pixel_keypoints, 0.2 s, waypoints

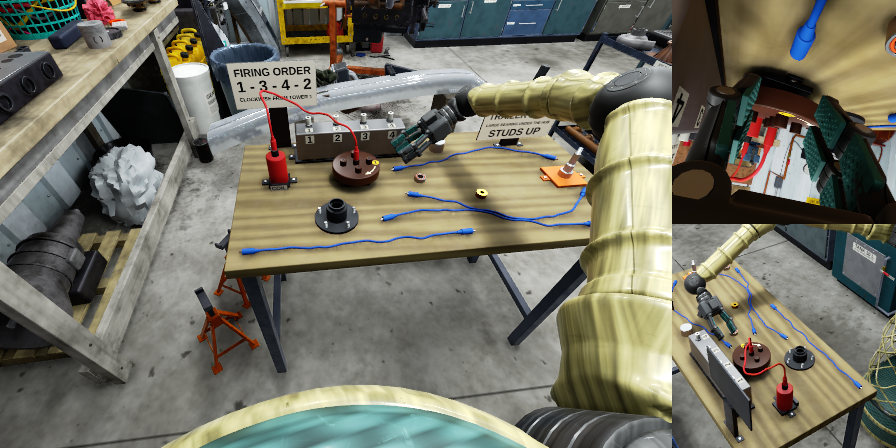R 207 -232 972, -79 55 26, 26 69 -68, 51. Base. Camera 618, 0 -69 -72

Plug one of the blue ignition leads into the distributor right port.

R598354506560380505569398505
